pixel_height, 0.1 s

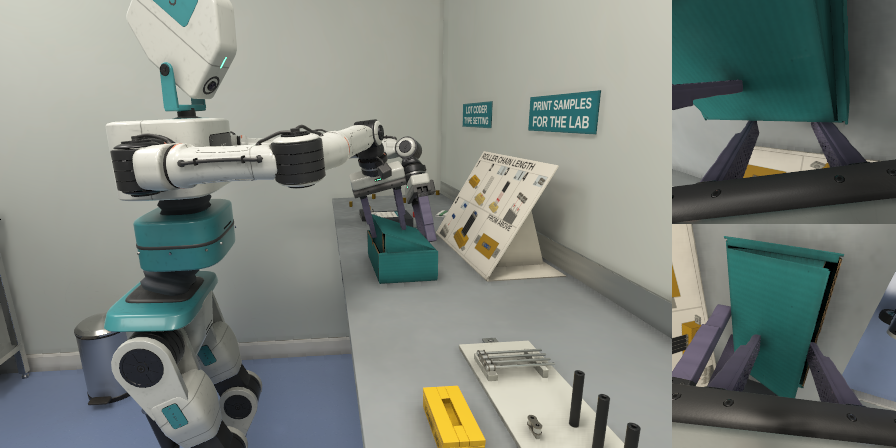R 123 283 1055, 20 94 27, -98 22 -3, 67. L 233 327 1081, 13 90 -42, 2 42 91, 75. Base. Camera 389, -1 24 97, 100 4 0

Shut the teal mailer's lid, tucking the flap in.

R386229101499499505499 L427239061 B500500500
